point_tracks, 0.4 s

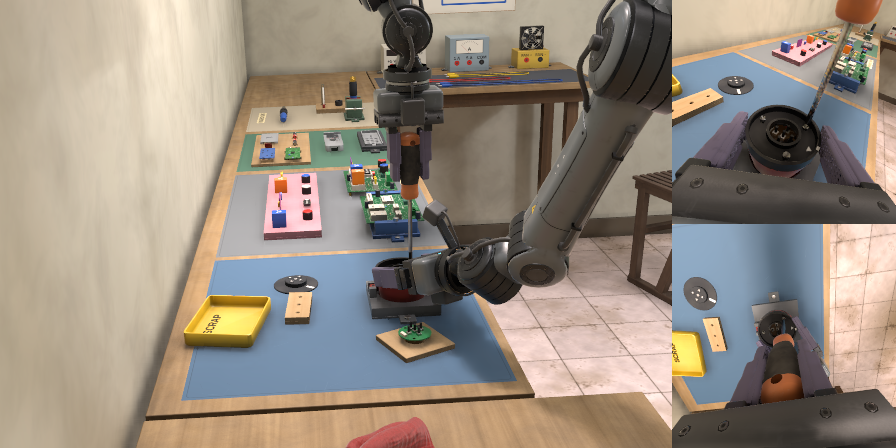R 110 -80 1230, 5 95 32, 99 -8 8, 33. L 105 70 1249, -47 4 88, 86 -21 46, 81. Base. Camera 544, -4 -94 -33
0: (406.8, 89.9, 1.192)
1: (391.1, 171.2, 1.228)
2: (425.9, 168.6, 1.232)
10: (450.6, 269.4, 1.143)
11: (430.7, 261.2, 1.272)
12: (376.2, 276.6, 1.225)
base: (0.000, 0.000, 0.000)

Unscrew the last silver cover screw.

0: (409.1, 89.3, 1.192)
1: (399.7, 167.2, 1.244)
2: (419.1, 171.7, 1.216)
10: (450.6, 269.4, 1.143)
11: (428.4, 261.9, 1.270)
12: (378.7, 275.9, 1.227)
